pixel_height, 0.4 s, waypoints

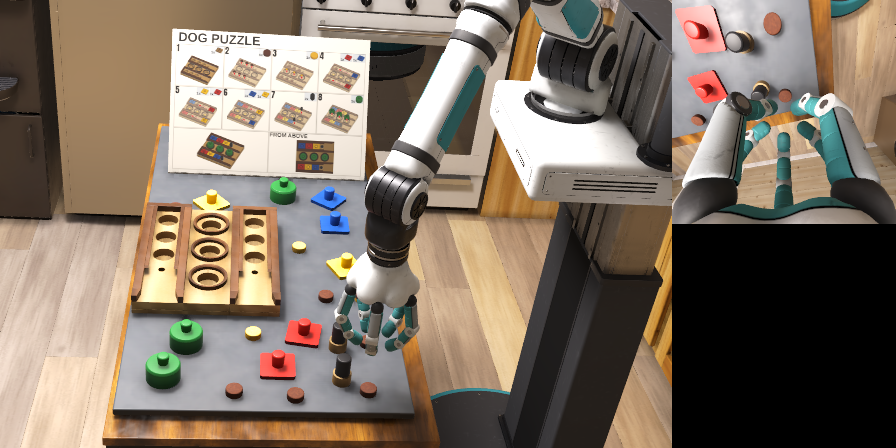R 144 905 1101, 0 100 1, 43 1 -91, 36, tips 0 -26 146, 25 -8 146, 15 21 146, -15 21 146, -25 -8 146. Base. Camera 1033, 5 54 84, 100 -9 0

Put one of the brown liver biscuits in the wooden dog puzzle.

R369377046499500500501t500500501i500500500m500500500r500500500l501500500 B500500500
